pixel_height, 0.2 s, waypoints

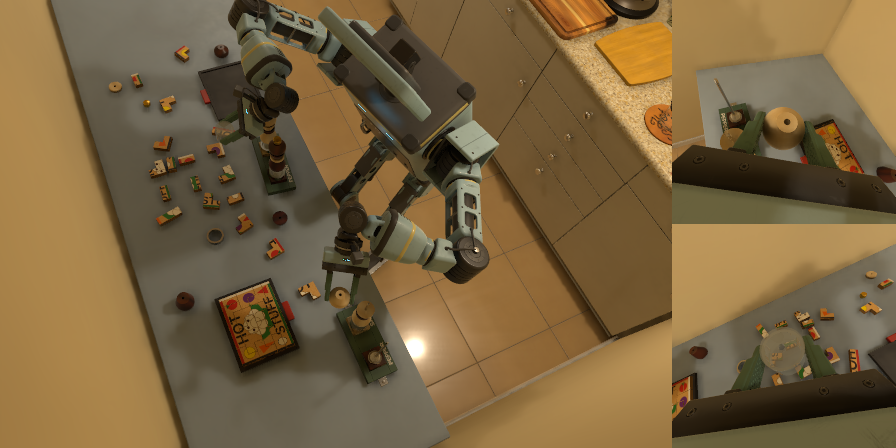R -188 1236 875, -76 64 -12, -16 0 99, 51. L 138 1241 402, -8 64 -76, -99 0 11, 51. Base. Camera 1514, 9 90 44, 99 -10 0

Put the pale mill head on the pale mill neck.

R224131278500500500494 L348296270500500500496 B500500500
